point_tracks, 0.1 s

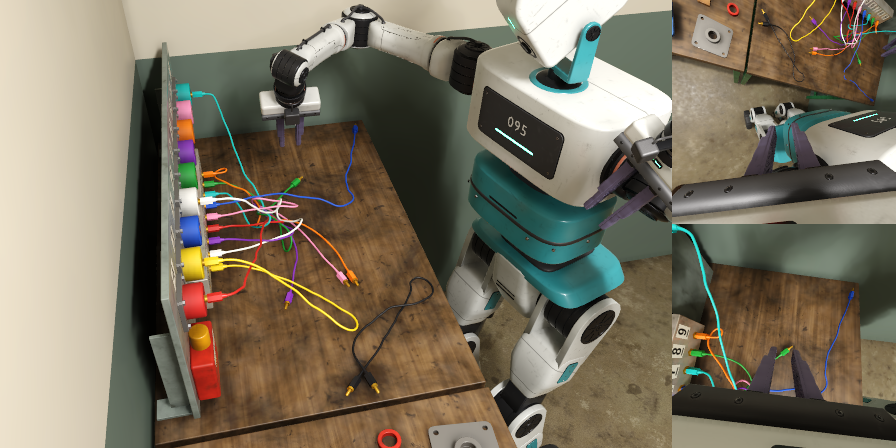R -111 -204 1462, -7 43 90, 98 -12 13, 28. L 422 -20 963, -23 47 85, -48 -82 32, 28. Base. Camera 953, 0 -76 -65
0: (288.9, 108.5, 1.354)
1: (279.0, 139.5, 1.458)
2: (298.7, 137.5, 1.465)
10: (651.5, 169.2, 0.860)
11: (591.2, 198.3, 0.970)
12: (610.1, 222.9, 0.955)
base: (0.000, 0.000, 0.000)

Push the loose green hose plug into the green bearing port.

0: (286.7, 118.4, 1.381)
1: (281.7, 145.9, 1.491)
2: (301.1, 146.7, 1.489)
10: (651.6, 169.2, 0.860)
11: (591.1, 198.2, 0.970)
12: (610.2, 223.0, 0.955)
